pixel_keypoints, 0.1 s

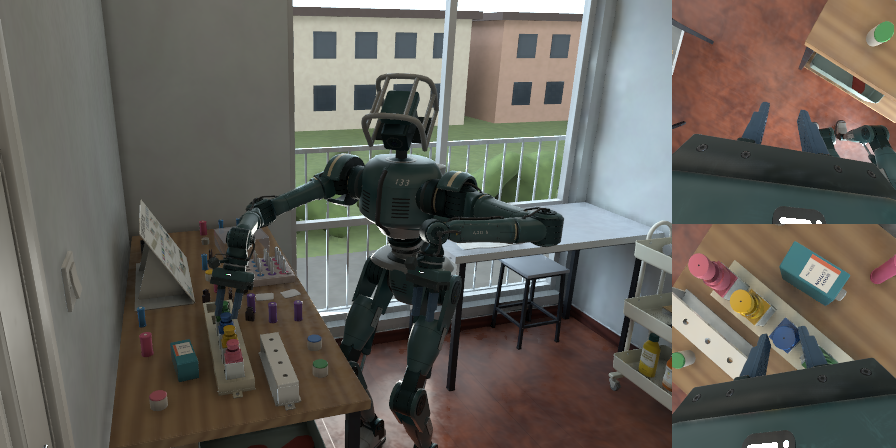R -303 247 1532, -16 98 -9, -94 -12 33, 40. L 218 226 1393, -12 99 9, -56 -14 81, 40. Base. Camera 853, 1 -95 -32

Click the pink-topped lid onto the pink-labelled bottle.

R398562498 B500500500
